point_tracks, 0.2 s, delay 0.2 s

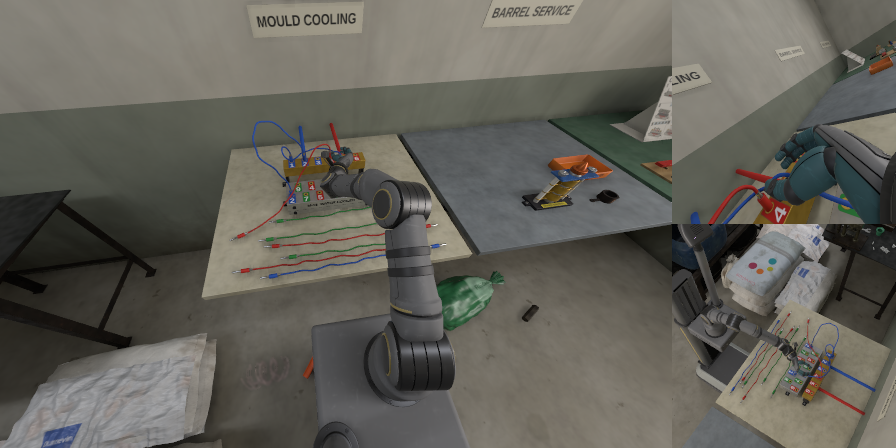R 6 -272 845, -43 -57 70, 90 -34 27, 24, tips 13 22 104, 19 59 105, 6 58 106. Base. Head -9 52. Camera 674, 0 -62 -78
0: (351.7, 163.2, 0.761)
1: (331.2, 152.5, 0.839)
2: (341.6, 149.5, 0.851)
3: (0.013, 0.022, 0.104)
4: (0.019, 0.059, 0.105)
5: (0.006, 0.058, 0.106)
base: (0.000, 0.000, 0.000)
head: (-0.149, 0.899)

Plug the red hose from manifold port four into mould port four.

0: (349.7, 185.8, 0.686)
1: (327.8, 171.8, 0.765)
2: (338.7, 168.4, 0.776)
3: (0.012, 0.023, 0.104)
4: (0.020, 0.056, 0.105)
5: (0.005, 0.057, 0.105)
base: (0.000, 0.000, 0.001)
